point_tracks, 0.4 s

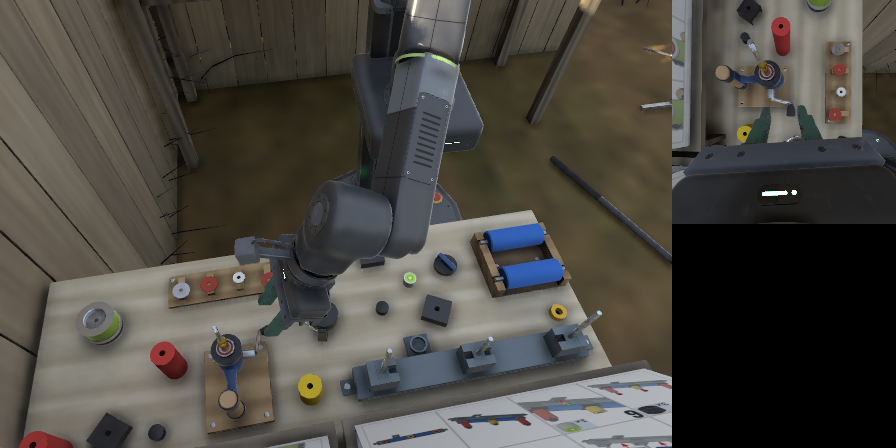R -94 128 660, -47 59 66, -26 -80 54, 38. Camera 750, 1 -55 -83
0: (305.1, 268.3, 0.581)
1: (273.5, 331.7, 0.644)
2: (265.8, 294.8, 0.675)

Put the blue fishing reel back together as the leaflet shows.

0: (311.9, 262.5, 0.591)
1: (297.9, 343.4, 0.651)
2: (292.5, 265.0, 0.721)
